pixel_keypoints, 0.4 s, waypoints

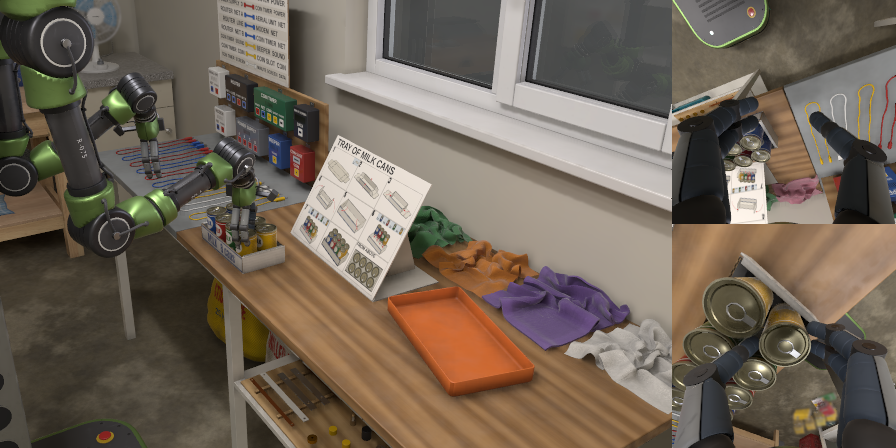R -222 26 1756, -1 91 41, -19 40 -90, 51, tips 0 -35 145, 12 33 146, -12 34 146. L -481 -151 1879, 5 89 45, -14 -44 89, 56, tips 0 38 145, 12 -36 146, -12 -36 146. Base. Camera 1638, 1 -91 -41

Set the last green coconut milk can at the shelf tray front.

R409437496415495498405514494t500498500i500502500m500502500 L312350500321405502318423498t500500500i500500500m500500500 B500501500
